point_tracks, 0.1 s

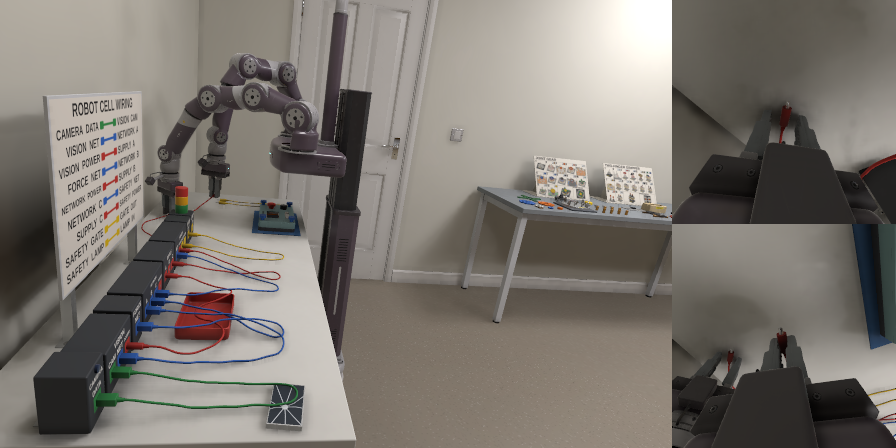R -468 -115 1639, -13 95 28, 98 16 -9, 11. L -630 -45 1612, -10 95 29, 78 26 -57, 36. Base. Camera 1322, 12 -95 -29
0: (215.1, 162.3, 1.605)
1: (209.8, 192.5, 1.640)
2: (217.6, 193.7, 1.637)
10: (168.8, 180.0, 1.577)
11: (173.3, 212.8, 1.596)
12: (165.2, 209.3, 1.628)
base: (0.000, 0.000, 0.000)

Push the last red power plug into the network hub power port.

0: (215.1, 162.3, 1.605)
1: (211.2, 192.7, 1.640)
2: (216.2, 193.5, 1.638)
10: (169.0, 181.5, 1.578)
11: (173.3, 214.3, 1.597)
12: (165.2, 210.7, 1.629)
